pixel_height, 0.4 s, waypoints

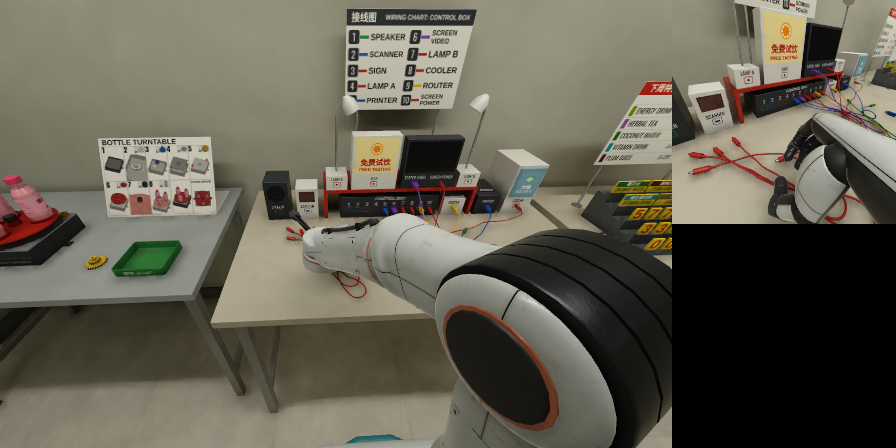R -24 567 609, -34 84 42, 75 -3 66, 16, tips 24 40 155, 24 93 157, 9 61 105, -14 57 94, -31 55 85. Base. Head -3 37. Camera 622, 0 60 80, 100 0 0

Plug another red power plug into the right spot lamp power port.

R337246051504463499495t500503500i501497500m500500500r500500500l500500500 B500500500
